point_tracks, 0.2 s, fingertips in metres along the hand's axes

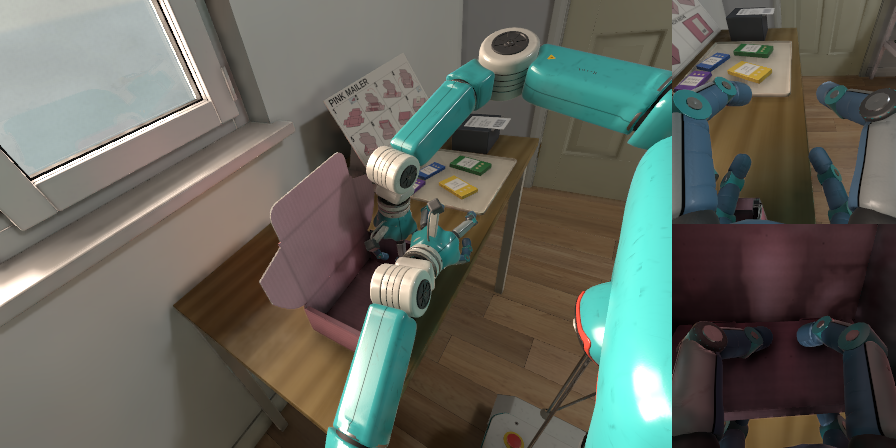R 129 63 696, 15 73 66, -17 -64 75, 28, tips 0 -21 120, 22 0 121, 0 21 121, -21 0 121. L 221 3 609, 60 -43 68, 53 -43 -73, 76, tips 0 40 123, 39 0 123, 0 -50 123, -39 0 123. Base. Camera 1273, -20 -76 -61
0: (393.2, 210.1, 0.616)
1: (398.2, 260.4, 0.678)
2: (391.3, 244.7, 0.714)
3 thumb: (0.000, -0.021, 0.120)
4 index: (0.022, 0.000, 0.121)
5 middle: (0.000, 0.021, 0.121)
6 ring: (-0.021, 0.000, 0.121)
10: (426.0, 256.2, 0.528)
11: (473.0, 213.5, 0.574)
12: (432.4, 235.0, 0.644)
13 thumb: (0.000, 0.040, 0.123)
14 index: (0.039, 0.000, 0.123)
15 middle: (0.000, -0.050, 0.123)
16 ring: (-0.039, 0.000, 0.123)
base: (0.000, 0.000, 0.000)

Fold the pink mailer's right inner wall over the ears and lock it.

0: (392.5, 210.6, 0.617)
1: (396.6, 257.9, 0.685)
2: (392.1, 247.5, 0.709)
3 thumb: (0.000, -0.005, 0.112)
4 index: (-0.005, 0.000, 0.105)
5 middle: (0.002, -0.006, 0.105)
6 ring: (0.005, -0.002, 0.104)
10: (423.2, 260.4, 0.534)
11: (474.5, 214.2, 0.573)
12: (426.6, 241.6, 0.659)
14 index: (0.040, 0.000, 0.123)
15 middle: (0.000, -0.072, 0.118)
